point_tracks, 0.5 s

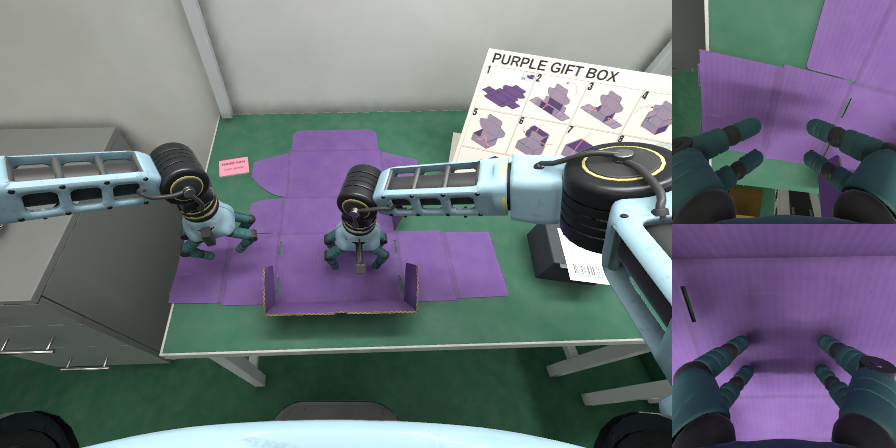R 41 71 701, 0 54 84, -100 1 -1, 70, tips 19 -43 129, 19 42 129, -19 43 129, -19 -43 129. L -217 46 655, 3 54 84, 97 -22 10, 40, tips 18 28 112, 19 -28 113, -19 -29 113, -19 28 113. Base. Head 0 57. Camera 642, 0 -54 -84
0: (357.3, 226.0, 0.600)
1: (375.1, 255.8, 0.702)
2: (333.1, 256.4, 0.701)
3: (0.019, -0.043, 0.129)
4: (0.019, 0.042, 0.129)
5: (-0.019, 0.043, 0.129)
6: (-0.019, -0.043, 0.129)
10: (203.8, 212.3, 0.554)
11: (240.9, 242.8, 0.658)
12: (210.9, 249.6, 0.652)
13: (0.018, 0.028, 0.112)
14: (0.019, -0.028, 0.113)
15: (-0.019, -0.029, 0.113)
16: (-0.019, 0.028, 0.113)
base: (0.000, 0.000, 0.000)
head: (0.002, 0.996)

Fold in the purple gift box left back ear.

0: (357.8, 228.2, 0.606)
1: (376.0, 257.3, 0.708)
2: (333.3, 258.0, 0.707)
3: (0.019, -0.042, 0.129)
4: (0.019, 0.045, 0.130)
5: (-0.019, 0.040, 0.129)
6: (-0.019, -0.041, 0.129)
10: (232.1, 182.1, 0.649)
11: (263.6, 214.5, 0.747)
12: (240.1, 216.7, 0.752)
13: (0.019, 0.027, 0.112)
14: (0.019, -0.027, 0.112)
15: (-0.019, -0.027, 0.111)
16: (-0.019, 0.027, 0.111)
